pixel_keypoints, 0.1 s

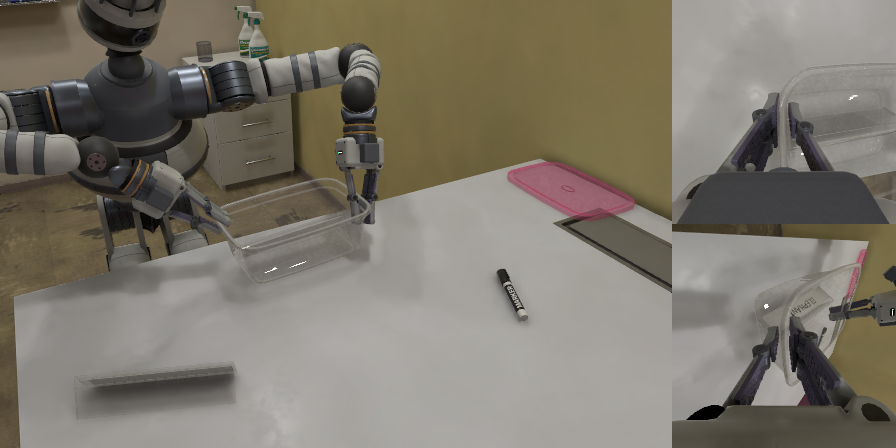R -220 -5 1025, 75 45 48, 58 -80 -16, 13. L 49 -17 1074, 2 100 8, -89 6 -45, 11. Camera 625, 0 -86 -51

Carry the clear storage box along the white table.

R322461509378512507383500509 L522406508518499510530498507
